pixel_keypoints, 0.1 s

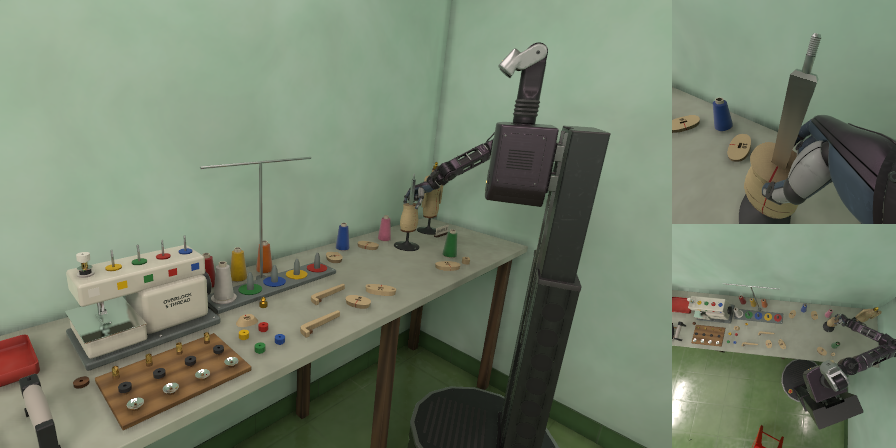R 314 -79 1751, -38 92 -7, -71 -24 66, 28, tips 12 11 104, 12 66 105, 5 38 53, -9 36 47, -18 36 42. Base. Camera 625, 5 -95 -30

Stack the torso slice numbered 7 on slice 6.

R584431499577472503571470497t500501500i500500501m500500500r500500500l500500500 B500500500
